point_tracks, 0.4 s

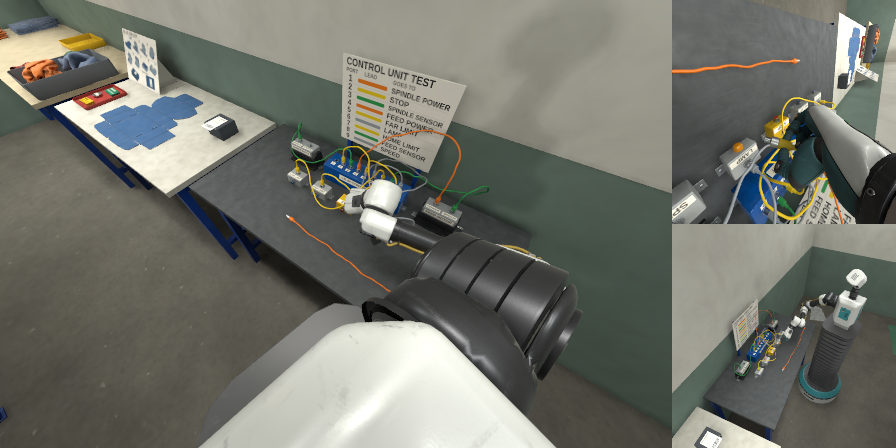R 94 -47 750, 40 5 91, -91 -7 41, 3, tips 16 34 106, 18 59 107, 7 45 62, -10 43 56, -22 42 51. Base. Head -39 55. Camera 730, 0 -57 -82
0: (350.9, 204.7, 0.640)
1: (366.3, 209.3, 0.745)
2: (359.7, 208.9, 0.755)
3: (0.016, 0.034, 0.106)
4: (0.018, 0.059, 0.107)
5: (0.007, 0.045, 0.062)
6: (-0.010, 0.043, 0.056)
7: (-0.022, 0.042, 0.051)
base: (0.000, 0.000, 0.000)
head: (-0.686, 0.959)

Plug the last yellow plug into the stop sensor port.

0: (338.9, 201.8, 0.652)
1: (358.0, 202.6, 0.753)
2: (352.7, 201.3, 0.762)
3: (0.017, 0.044, 0.101)
4: (0.021, 0.047, 0.101)
5: (0.007, 0.044, 0.063)
6: (-0.010, 0.043, 0.055)
7: (-0.022, 0.041, 0.051)
